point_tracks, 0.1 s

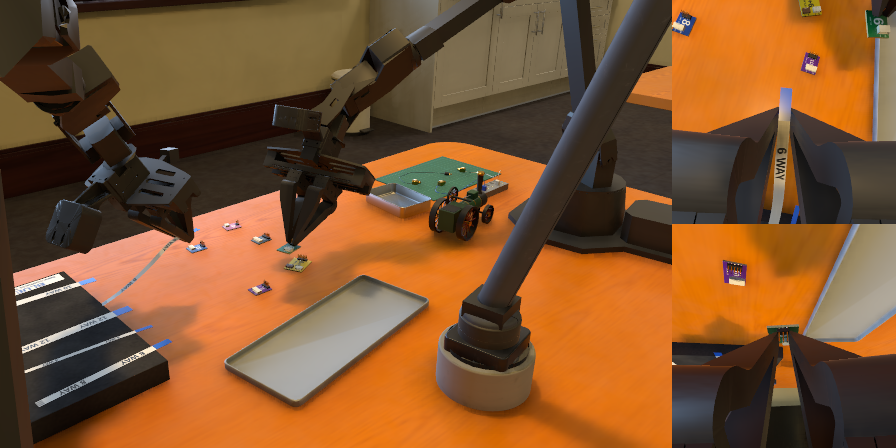R -55 13 840, -35 91 -22, 85 22 -47, 7. L -186 14 798, 35 64 68, 80 17 -57, 6. Camera 1182, 1 -91 -41
0: (325.4, 150.1, 0.866)
1: (283.7, 231.0, 0.846)
2: (301.1, 235.7, 0.833)
10: (126.6, 165.5, 0.716)
11: (189.4, 236.7, 0.791)
12: (175.1, 232.8, 0.806)

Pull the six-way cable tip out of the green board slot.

0: (353.7, 161.8, 0.863)
1: (315.6, 244.1, 0.841)
2: (330.9, 248.0, 0.831)
10: (126.6, 165.4, 0.716)
11: (188.1, 236.3, 0.792)
12: (176.3, 233.1, 0.804)
